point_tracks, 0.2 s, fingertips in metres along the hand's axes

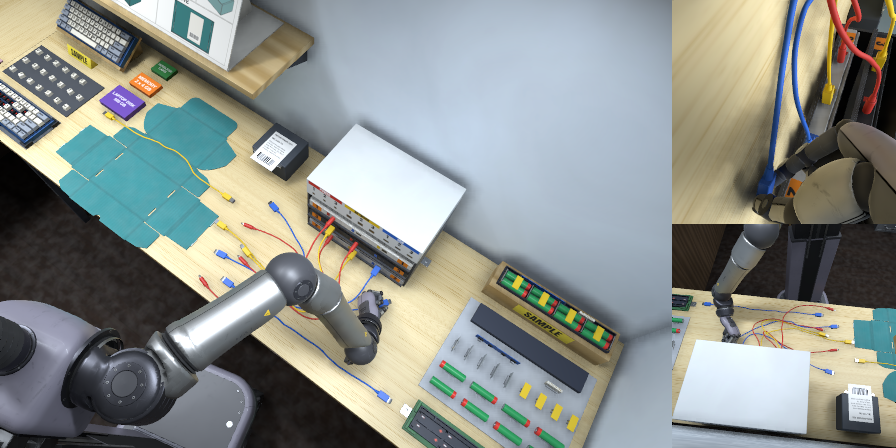R 117 202 1156, 64 4 77, -41 -82 39, 4, tips 13 28 105, 13 52 106, 5 38 54, -8 36 48. Base. Camera 1130, 5 -45 -89
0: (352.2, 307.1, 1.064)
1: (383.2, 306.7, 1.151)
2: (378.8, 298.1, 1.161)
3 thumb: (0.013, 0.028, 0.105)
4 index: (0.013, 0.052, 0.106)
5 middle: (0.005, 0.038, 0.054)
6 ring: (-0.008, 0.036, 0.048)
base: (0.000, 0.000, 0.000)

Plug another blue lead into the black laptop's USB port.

0: (351.8, 307.5, 1.068)
1: (382.3, 306.4, 1.156)
2: (378.8, 299.4, 1.164)
3 thumb: (0.014, 0.037, 0.102)
4 index: (0.014, 0.042, 0.104)
